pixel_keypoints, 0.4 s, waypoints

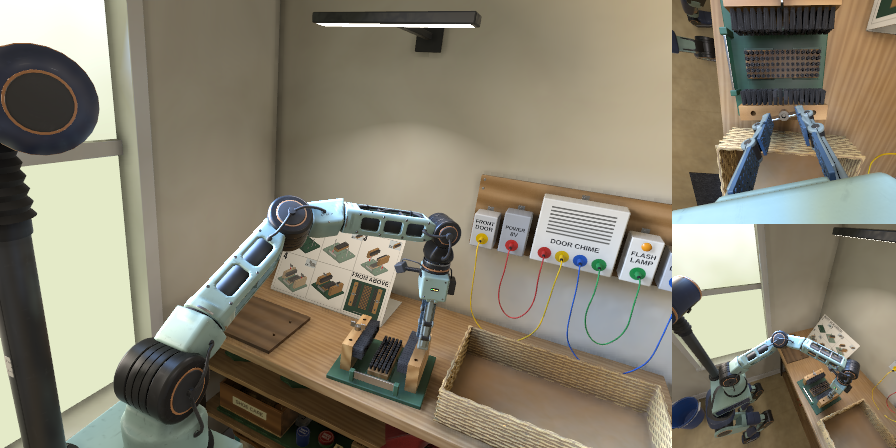R 217 277 1042, -9 94 33, 14 -31 94, 41. Base. Camera 1481, 8 -95 -32

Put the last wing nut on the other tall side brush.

R593599501585671506585654496 B500500500
